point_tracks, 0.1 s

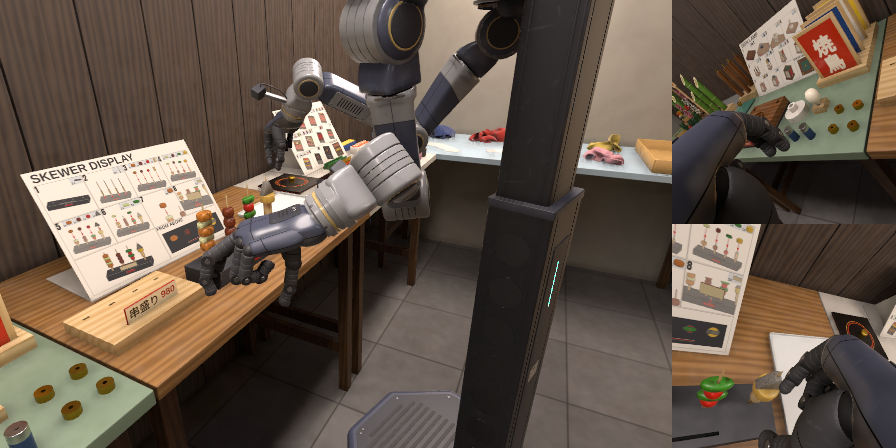R -157 -155 1031, -12 94 31, -52 -33 79, 23, tips 15 20 124, 15 73 126, 7 44 74, -10 41 66, -21 39 60. L -114 88 541, -31 90 31, 94 24 26, 80, tips 15 1 124, 24 -92 125, 6 -96 125, -10 -41 66, -21 -39 59. Base. Camera 497, -1 -92 -39
0: (276.4, 112.7, 0.994)
1: (276.5, 163.3, 1.014)
2: (269.7, 159.8, 1.048)
3: (0.015, 0.020, 0.124)
4: (0.015, 0.073, 0.126)
5: (0.007, 0.044, 0.074)
6: (-0.010, 0.041, 0.066)
7: (-0.021, 0.039, 0.060)
10: (273.3, 206.8, 0.503)
11: (285.6, 296.2, 0.554)
12: (211.1, 281.6, 0.528)
13: (0.015, 0.001, 0.124)
14: (0.024, -0.092, 0.125)
15: (0.006, -0.096, 0.125)
16: (-0.010, -0.041, 0.066)
17: (-0.021, -0.039, 0.059)
base: (0.000, 0.000, 0.000)

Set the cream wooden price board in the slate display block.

0: (295.8, 115.5, 1.014)
1: (295.3, 165.0, 1.037)
2: (288.4, 161.0, 1.072)
3: (0.015, 0.021, 0.124)
4: (0.015, 0.074, 0.126)
7: (-0.022, 0.039, 0.060)
10: (250.1, 207.0, 0.532)
11: (260.1, 290.7, 0.580)
12: (204.3, 279.8, 0.565)
13: (0.015, -0.012, 0.124)
14: (0.024, -0.080, 0.125)
15: (0.006, -0.083, 0.125)
